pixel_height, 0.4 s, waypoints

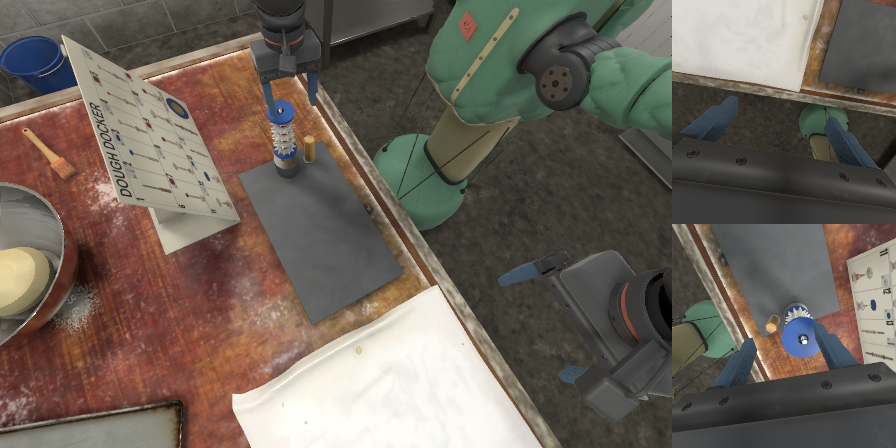R -50 476 439, 5 99 -14, -93 0 -37, 74. L 274 358 17, 0 100 0, -43 0 90, 110. Camera 737, 7 93 36, 100 -8 0

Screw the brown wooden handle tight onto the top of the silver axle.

R310109255513442510490 L539323379500500500500
